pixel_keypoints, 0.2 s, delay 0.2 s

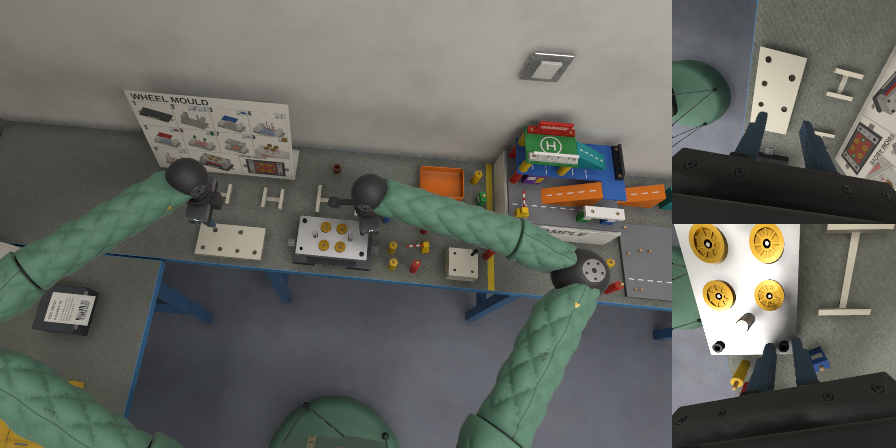R 78 2 1225, 0 35 94, -12 -93 35, 21. L -317 -24 1158, 1 35 94, 10 -93 35, 42. Base. Camera 1248, 0 -35 -94

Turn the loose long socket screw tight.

R530474500529508501526491498 L363456500 B500500500
